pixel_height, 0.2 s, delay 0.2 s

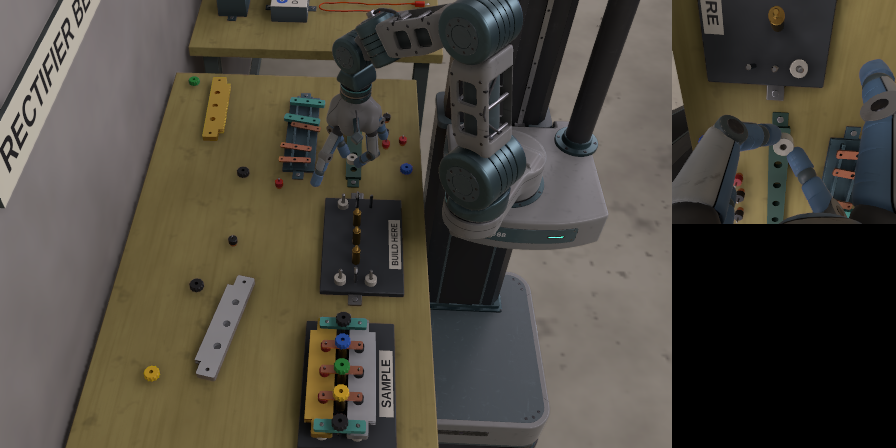R 45 1038 1116, -1 100 0, -72 -1 69, 17, tips 0 -18 157, 105 0 152, 0 18 156, -97 0 156. Base. Camera 1122, 1 75 67, 100 -1 0

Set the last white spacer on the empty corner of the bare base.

R370182075500520499486t500508496i492500504m500486493r500500500 B500500500
